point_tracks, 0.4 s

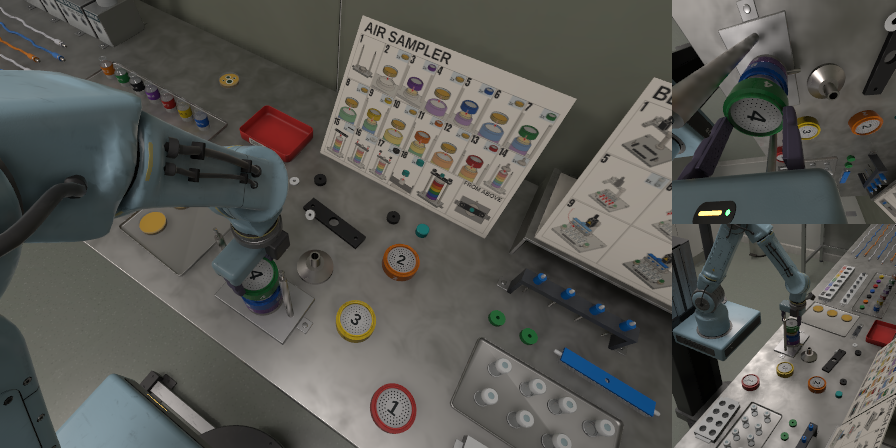R -112 52 586, -3 51 86, 54 -71 45, 62. Base. Camera 664, 4 -52 -86
0: (253.6, 215.6, 0.483)
1: (248.9, 274.7, 0.568)
2: (280.8, 236.7, 0.604)
base: (0.000, 0.000, 0.000)

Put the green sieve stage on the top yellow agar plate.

0: (256.7, 224.3, 0.506)
1: (252.7, 278.8, 0.591)
2: (281.6, 244.2, 0.626)
